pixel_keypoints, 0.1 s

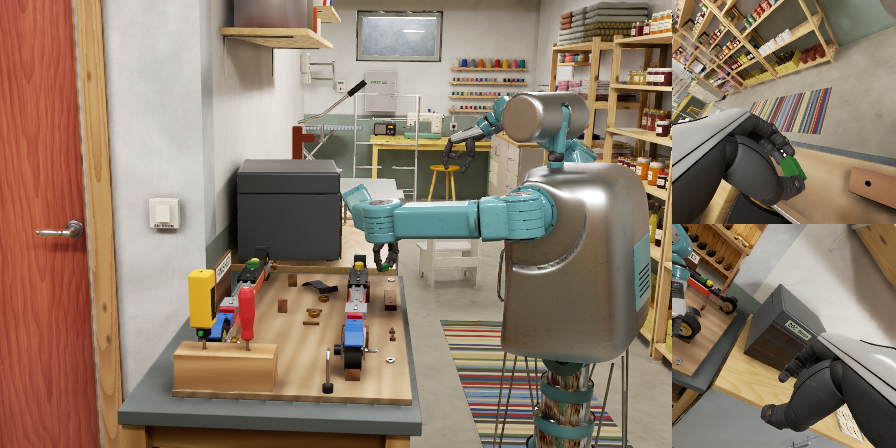R 361 -172 2147, -18 95 26, -93 -25 26, 21, tips 15 22 125, 15 72 126, 6 44 74. L 134 112 1984, -2 98 21, -66 15 -74, 26, tips 16 -27 124, 24 -68 125, 6 -67 125. Base. Camera 1495, 1 -98 -21

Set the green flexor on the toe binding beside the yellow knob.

R626356500625416499610411500t500500500i500500500m500500500 L546492495543557497548553493t502475492i498513496m500513495 B500500500
